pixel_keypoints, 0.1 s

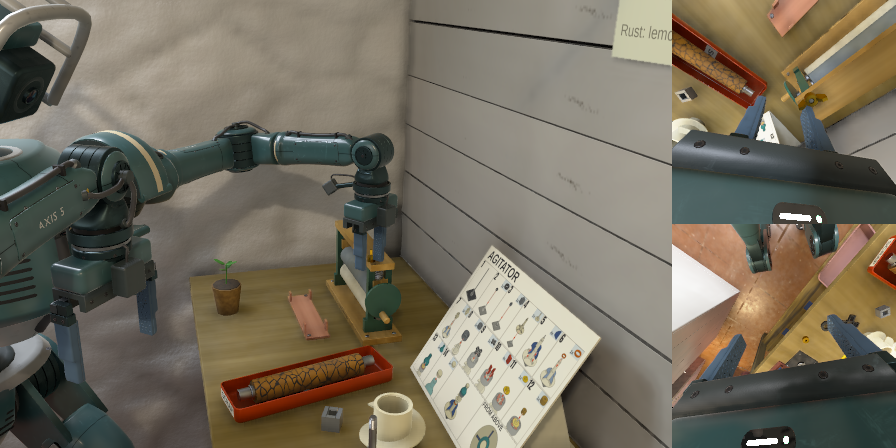R -261 143 785, -1 94 33, 42 -30 86, 110. L 64 67 1273, -1 94 34, 62 -26 74, 48. Base. Camera 675, 1 -94 -33

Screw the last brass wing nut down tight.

R268539500 L526461499534544497514558500 B500500500
